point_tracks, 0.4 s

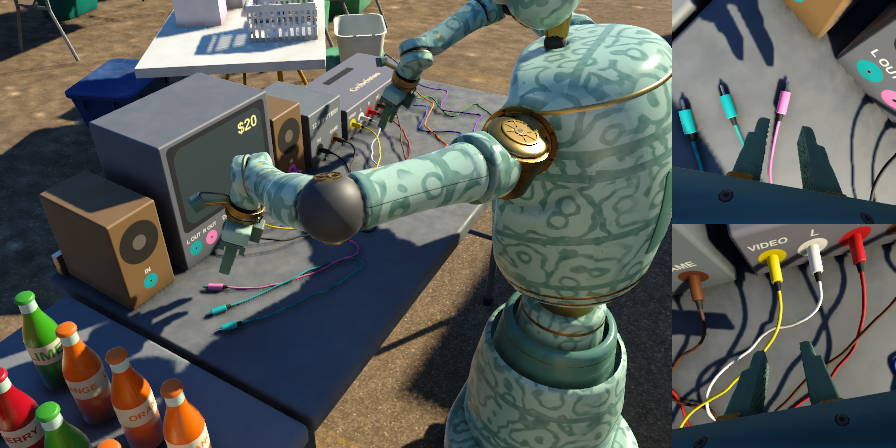R 135 -275 1602, -28 64 72, 53 -51 67, 32. L -210 72 1162, -33 74 58, 4 -60 80, 29. Base. Camera 804, -4 -81 -59
0: (401.7, 83.4, 1.516)
1: (380.9, 123.6, 1.585)
2: (390.1, 115.9, 1.620)
10: (241.1, 213.6, 1.092)
11: (228.8, 252.3, 1.182)
12: (224.2, 268.7, 1.143)
base: (0.000, 0.000, 0.000)

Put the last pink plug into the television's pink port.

0: (401.6, 83.5, 1.517)
1: (380.8, 123.7, 1.585)
2: (390.0, 116.0, 1.620)
10: (231.4, 234.9, 1.118)
11: (220.2, 271.5, 1.207)
12: (215.4, 287.4, 1.170)
